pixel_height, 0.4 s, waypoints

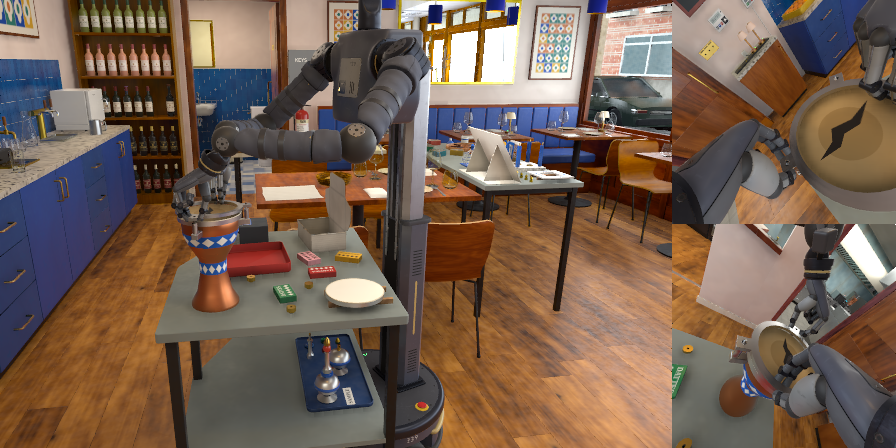R -336 378 1451, -2 99 -16, -13 -16 -98, 9, tips 15 34 124, 24 58 126, 6 59 125, -9 40 61, -20 39 55. L -363 374 1265, 0 100 0, 99 0 -14, 18, tips 15 -30 124, 23 -63 125, 6 -63 125, -10 -40 61, -21 -40 55. Base. Camera 666, 0 30 95, 100 0 0

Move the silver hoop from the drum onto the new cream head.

R219190311500502501491t500511497i499493498m499494497r500501495l500501497 L192206315499501501485t501483494i499510497m500508497r500499496l500499497 B500500500
